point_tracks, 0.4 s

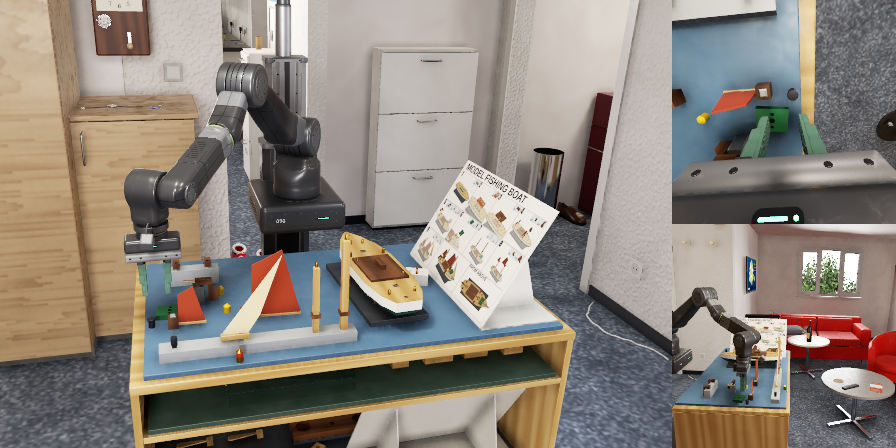R -382 137 1365, -2 93 36, -96 7 -25, 36. Base. Camera 713, 3 -94 -35
0: (151.0, 235.1, 1.321)
1: (169.1, 285.9, 1.372)
2: (141.9, 288.5, 1.358)
base: (0.000, 0.000, 0.000)

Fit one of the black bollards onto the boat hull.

0: (139.1, 251.4, 1.310)
1: (157.8, 302.2, 1.360)
2: (130.3, 304.9, 1.346)
